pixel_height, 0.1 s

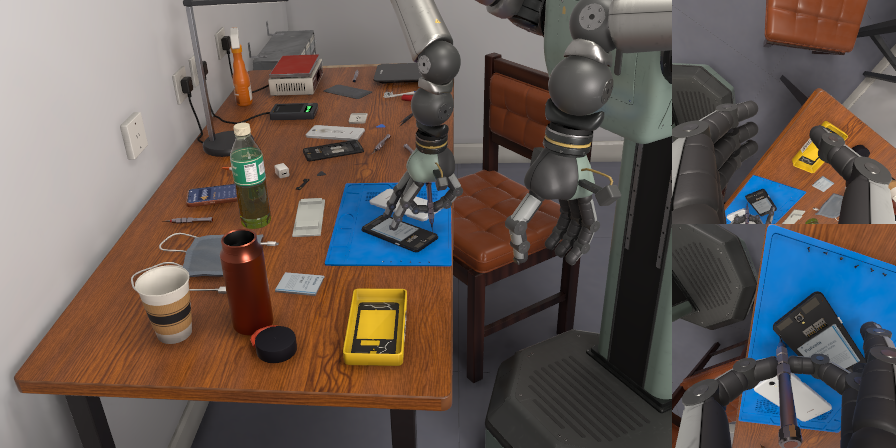R 131 708 1268, -2 100 9, -98 0 -20, 5, tips 0 -13 129, 23 81 144, 0 10 131, -23 81 144. L 245 554 862, -16 98 -8, -90 -18 -40, 52, tips 0 36 145, 23 -34 146, 0 -34 146, -23 -34 146. Base. Camera 770, -4 49 87, 100 8 0

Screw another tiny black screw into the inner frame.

R429210062500500500495t500521483i500501500m500467469r500501500 L542248216500500500499t500500500i500500500m500500500r500500500 B500500500
